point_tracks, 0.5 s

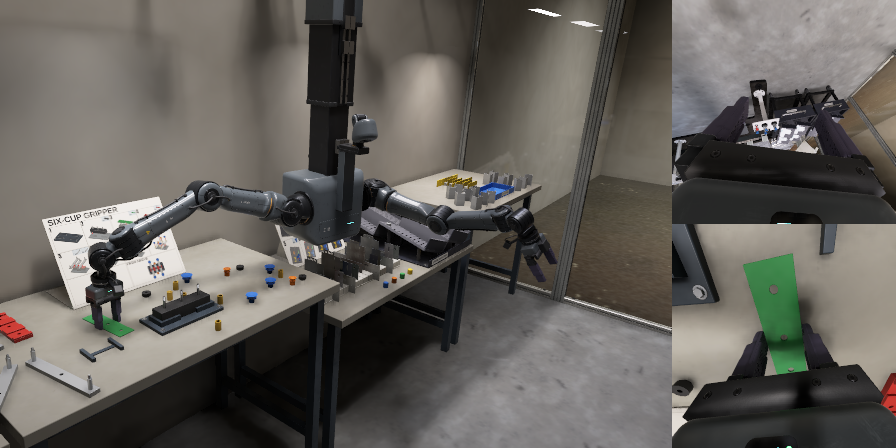R -684 291 1564, -5 95 31, -53 24 -81, 49. L 737 159 1824, 52 83 22, 62 -54 57, 94. Base. Camera 1658, 5 -95 -31
0: (103.3, 283.6, 1.527)
1: (116.9, 315.7, 1.592)
2: (96.4, 324.7, 1.536)
10: (530.8, 240.4, 1.797)
11: (551.9, 259.1, 1.856)
12: (539.4, 278.3, 1.791)
base: (0.000, 0.000, 0.000)

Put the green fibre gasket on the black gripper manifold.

0: (113.4, 263.7, 1.515)
1: (126.0, 298.0, 1.574)
2: (105.7, 303.2, 1.535)
10: (530.7, 240.4, 1.798)
11: (551.9, 259.1, 1.857)
12: (539.4, 278.3, 1.791)
